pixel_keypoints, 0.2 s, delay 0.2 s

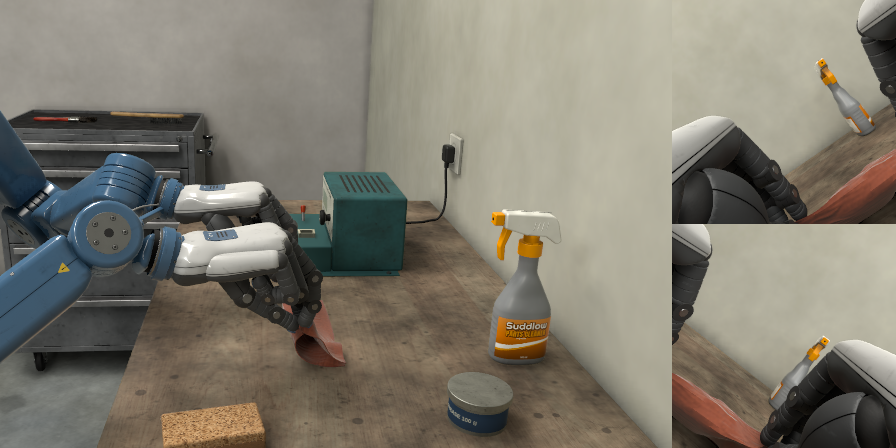R -55 124 907, 50 75 42, 81 -58 7, 0, tips 21 55 177, 34 72 179, 9 73 177, -14 61 80, -31 59 72. L -92 68 1081, 55 78 31, -83 56 6, 0, tips 21 -53 177, 34 -73 179, 9 -75 178, -14 -61 80, -31 -59 72. Camera 469, 4 -95 -30

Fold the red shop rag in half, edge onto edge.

R376579501420678501432666501t501516494i497491497m499494497r500500500l501500501 L371508501410598501420588501t501480493i497510496m499509496r500500500l501501501
